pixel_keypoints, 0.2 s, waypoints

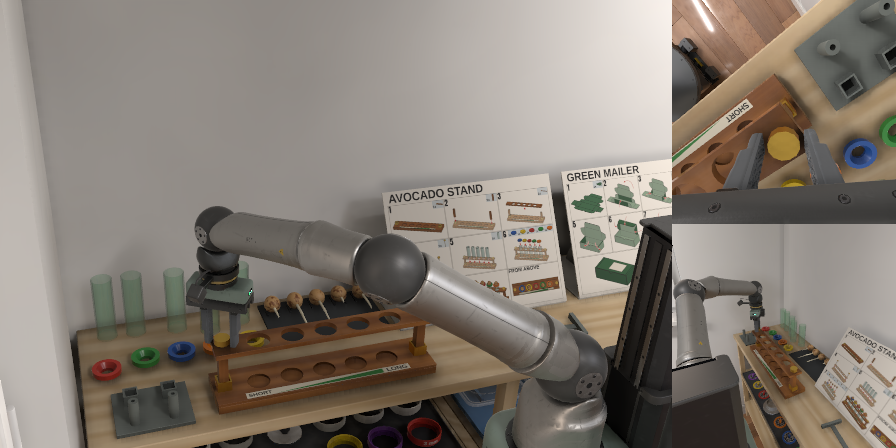R -209 207 1459, -3 89 45, -97 -13 19, 38. Base. Camera 985, 3 -89 -45

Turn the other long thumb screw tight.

R383582500402664508370668492 B499500500
